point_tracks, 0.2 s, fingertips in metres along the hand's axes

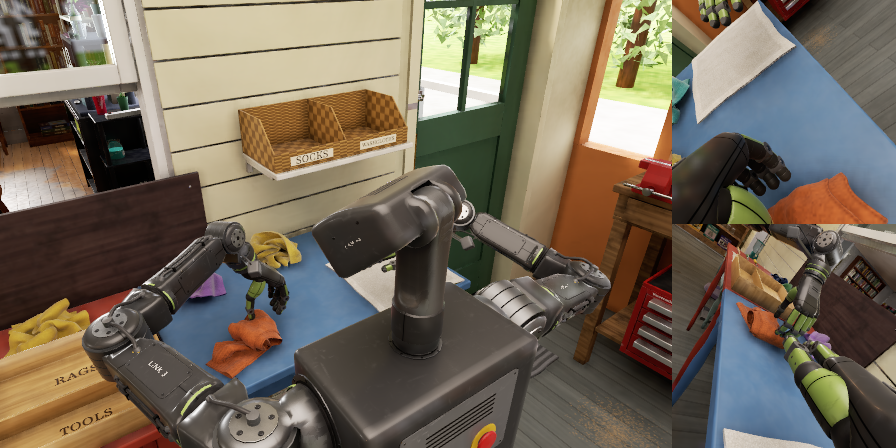R 146 136 1126, -29 88 38, -94 -20 -27, 30, tips 55 104 74, 27 143 96, 4 153 102, -18 145 98, -40 123 86. L -163 202 1061, -15 92 36, -80 10 -59, 51, tips 15 -14 124, 21 -80 125, 4 -80 125, -13 -81 122, -27 -83 109. Base. Camera 1536, -2 -89 -46
0: (411.8, 236.0, 1.080)
1: (403.4, 280.0, 1.132)
2: (385.0, 276.6, 1.119)
3 thumb: (0.055, 0.104, 0.074)
4 index: (0.027, 0.143, 0.096)
5 middle: (0.004, 0.153, 0.102)
6 ring: (-0.018, 0.145, 0.098)
7 little: (-0.040, 0.123, 0.086)
10: (269.4, 264.2, 1.018)
11: (250.3, 313.7, 1.040)
12: (277.9, 307.1, 1.082)
13 thumb: (0.015, -0.014, 0.124)
14 index: (0.021, -0.080, 0.125)
15 middle: (0.004, -0.080, 0.125)
16 ring: (-0.013, -0.081, 0.122)
17 little: (-0.027, -0.083, 0.109)
base: (0.000, 0.000, 0.000)

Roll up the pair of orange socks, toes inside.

0: (411.7, 236.0, 1.080)
1: (403.3, 280.0, 1.132)
2: (384.9, 276.6, 1.119)
5 middle: (0.004, 0.154, 0.102)
10: (270.9, 270.9, 1.027)
11: (251.7, 319.7, 1.049)
12: (278.9, 313.1, 1.091)
16 ring: (-0.013, -0.080, 0.122)
17 little: (-0.027, -0.082, 0.109)
